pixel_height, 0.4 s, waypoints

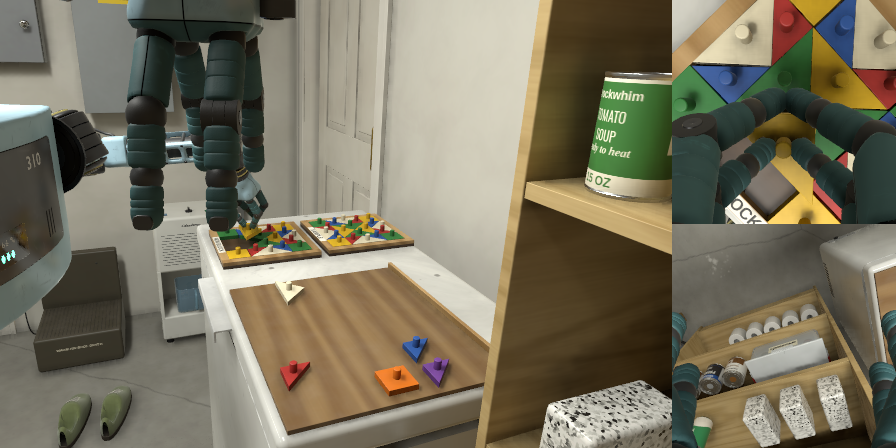R -76 74 307, 0 100 0, -3 0 100, 112, tips 19 -66 131, 19 66 131, -19 66 131, -19 -66 131. L -201 398 1190, 16 91 39, 93 0 -38, 0, tips 19 7 130, 19 -6 131, -19 -12 132, -19 12 132. Base. Camera 473, 1 32 95, 100 -2 0

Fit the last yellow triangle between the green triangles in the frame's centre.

R210173399500500500500 L250217074500500500500t500498500i500503498m500508497r500492497 B500500500
